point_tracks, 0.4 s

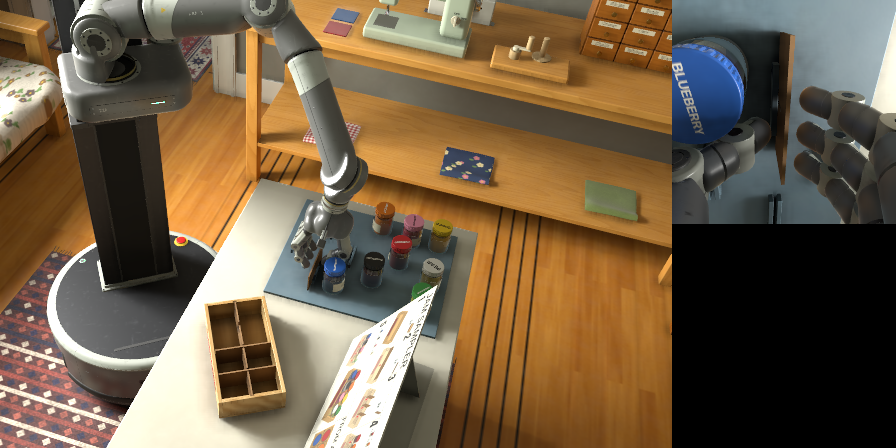R -43 76 1727, -22 68 70, -94 -34 4, 20, tips 0 -23 176, 30 20 178, 0 21 178, -30 21 178. Base. Camera 2087, 8 -72 -69
0: (327.8, 220.9, 1.643)
1: (325.1, 257.3, 1.727)
2: (309.6, 251.6, 1.728)
3: (0.000, -0.023, 0.176)
4: (0.030, 0.020, 0.178)
5: (0.000, 0.021, 0.178)
6: (-0.030, 0.021, 0.178)
base: (0.000, 0.000, 0.000)

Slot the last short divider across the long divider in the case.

0: (327.9, 220.8, 1.643)
1: (323.0, 256.4, 1.727)
2: (311.9, 252.4, 1.728)
3: (0.000, -0.018, 0.176)
4: (0.030, 0.016, 0.178)
5: (0.000, 0.014, 0.178)
6: (-0.030, 0.016, 0.178)
